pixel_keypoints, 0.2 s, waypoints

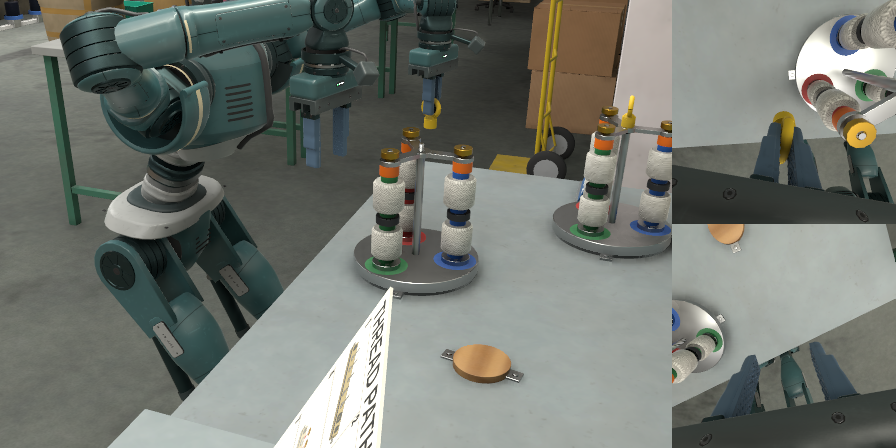R -13 -104 1115, 0 91 41, -60 33 -73, 53. L 191 -233 1527, -1 91 41, -62 32 -71, 9. Base. Camera 698, 0 -91 -41

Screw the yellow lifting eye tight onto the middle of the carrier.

R489272500505383500475403500 L596220465588314469596311463 B500500500
